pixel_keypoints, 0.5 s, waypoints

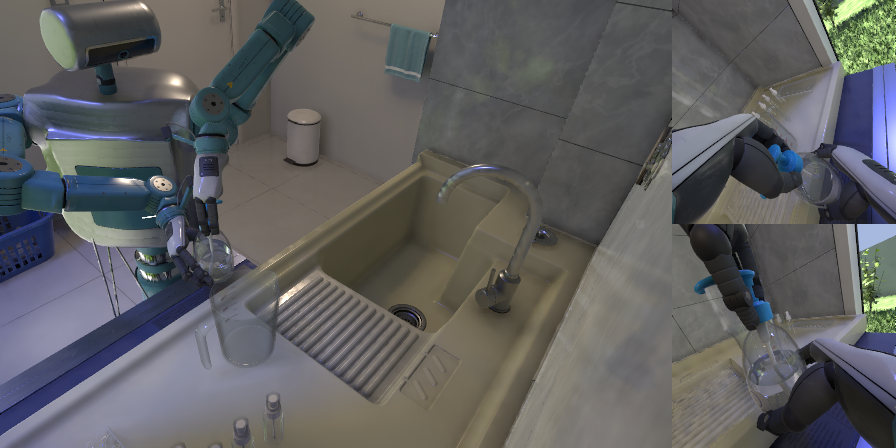R -255 87 908, 81 56 18, -17 52 -83, 75, tips 16 6 124, 19 100 126, 3 91 126. L -251 -1 842, -9 80 60, -22 -60 77, 23, tips 16 -28 124, 21 -68 126, 4 -63 124. Camera 687, 8 -80 -59

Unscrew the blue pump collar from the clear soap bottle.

R332513500388543493373576508t504541493i501483503m500482498 L368419500368496483379501515t503476492i500521493m500504499
